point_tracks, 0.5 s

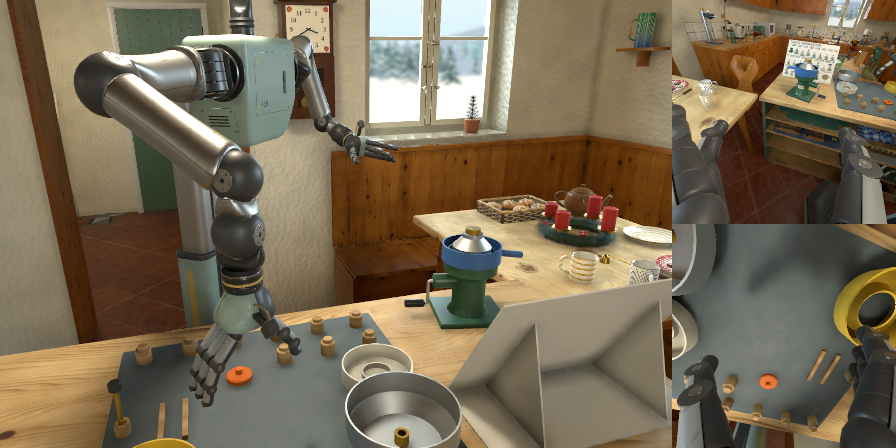R -136 232 766, 2 95 32, -78 22 -59, 126, tips 0 -85 139, 23 84 141, 0 84 141, -23 84 141. L 132 -230 1689, 50 51 -71, -86 17 -48, 126, tips 0 74 145, 23 -103 129, 0 -73 147, -23 -102 129. Base. Camera 607, -2 -95 -31
0: (243.7, 301.4, 0.727)
1: (288.2, 351.4, 0.809)
2: (207.0, 387.9, 0.723)
3: (0.000, -0.085, 0.139)
4: (0.023, 0.084, 0.141)
5: (0.000, 0.084, 0.141)
6: (-0.023, 0.084, 0.141)
10: (354.5, 144.3, 1.774)
11: (355.0, 159.8, 1.654)
12: (389.2, 155.5, 1.725)
13: (0.000, 0.074, 0.145)
14: (0.023, -0.103, 0.129)
15: (0.000, -0.073, 0.147)
16: (-0.023, -0.102, 0.129)
base: (0.000, 0.000, 0.000)

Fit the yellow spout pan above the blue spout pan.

0: (169.3, 348.2, 0.658)
1: (229.6, 403.9, 0.727)
2: (125.5, 437.4, 0.665)
3: (0.000, -0.086, 0.139)
5: (0.000, 0.084, 0.140)
10: (354.6, 144.3, 1.774)
11: (355.1, 159.8, 1.653)
12: (389.3, 155.6, 1.724)
14: (0.023, -0.102, 0.130)
16: (-0.023, -0.102, 0.130)
